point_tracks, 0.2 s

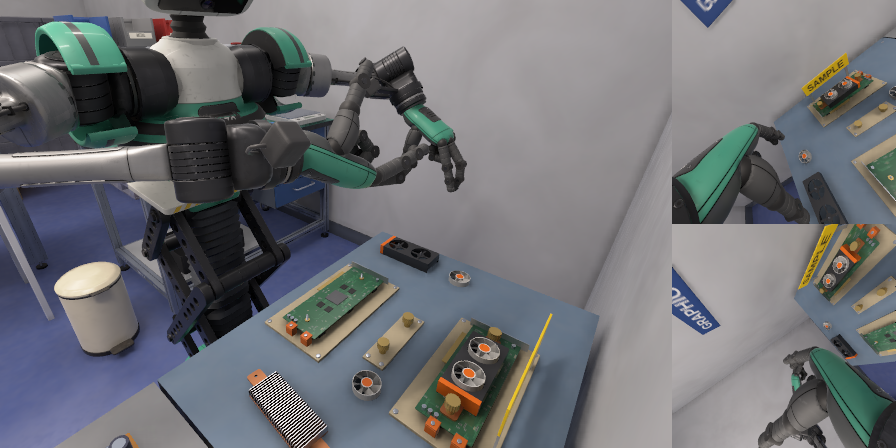R 65 -127 410, 59 -74 34, 58 67 46, 96, tips 15 -12 123, 23 106 124, 6 106 125, -10 40 66, -21 39 60. L 178 -93 705, -1 88 47, -76 -31 57, 96, tips 15 12 123, 23 -106 124, 6 -106 125, -10 -40 66, -21 -39 60. Base. Camera 471, 1 -88 -47
0: (329.9, 185.6, 0.370)
1: (364.0, 69.8, 0.384)
2: (414.8, 151.6, 0.437)
3: (0.015, -0.012, 0.123)
4: (0.023, 0.106, 0.124)
5: (0.006, 0.106, 0.125)
6: (-0.010, 0.040, 0.066)
7: (-0.021, 0.039, 0.060)
10: (432.8, 115.0, 0.648)
11: (399.2, 169.9, 0.738)
12: (451.8, 183.9, 0.672)
13: (0.015, 0.012, 0.123)
14: (0.023, -0.106, 0.124)
15: (0.006, -0.106, 0.125)
16: (-0.010, -0.040, 0.066)
17: (-0.021, -0.039, 0.060)
base: (0.000, 0.000, 0.000)

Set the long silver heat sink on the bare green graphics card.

0: (327.9, 193.9, 0.370)
1: (386.0, 66.7, 0.323)
2: (431.8, 148.0, 0.401)
7: (-0.021, 0.040, 0.060)
10: (432.7, 115.0, 0.648)
11: (399.2, 169.9, 0.738)
12: (451.8, 183.9, 0.672)
